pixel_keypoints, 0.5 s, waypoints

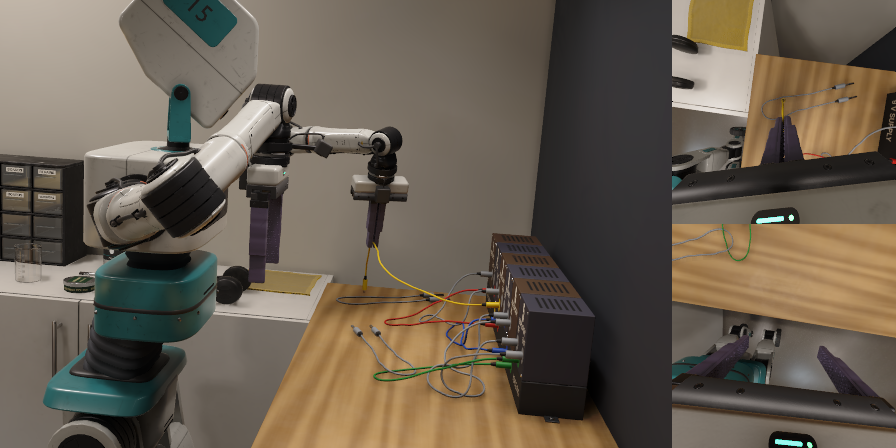R -116 66 1318, -6 98 18, -9 17 -98, 128. L 89 43 1983, -10 90 42, 98 2 19, 3. Base. Camera 552, 6 -98 -18

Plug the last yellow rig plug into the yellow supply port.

L541458500539525500532524500 B500500500
